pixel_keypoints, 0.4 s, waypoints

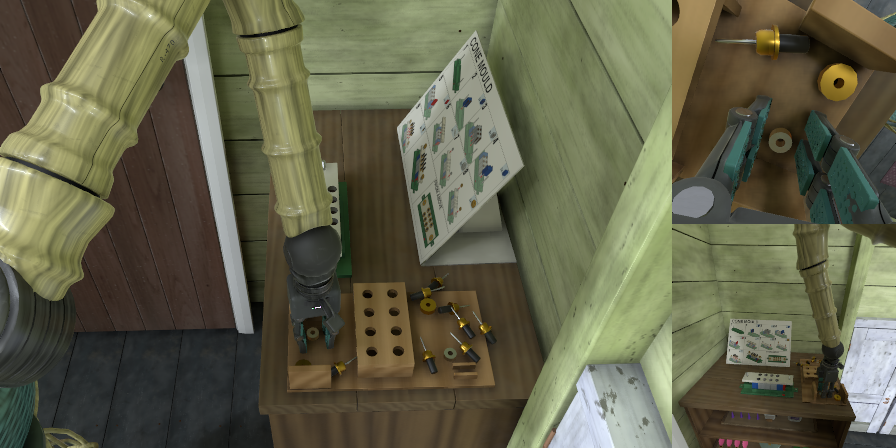R -38 193 1169, -1 68 74, -98 14 -14, 35. Base. Camera 1852, 0 -67 -74

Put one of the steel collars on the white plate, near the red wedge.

R477606505493662505463670505
